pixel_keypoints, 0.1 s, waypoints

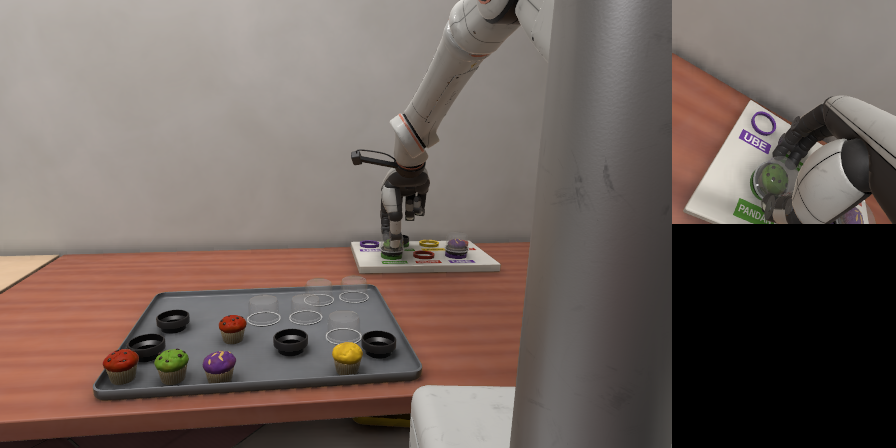R 135 34 1090, 0 97 25, 3 -25 97, 46, tips 21 32 176, 34 100 178, 9 99 177, -14 60 81, -31 59 74. Base. Camera 1143, 0 -97 -22

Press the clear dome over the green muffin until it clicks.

R557445500557525506554516494t501506499i500497499m500499500r500500500l501500500 B500500500
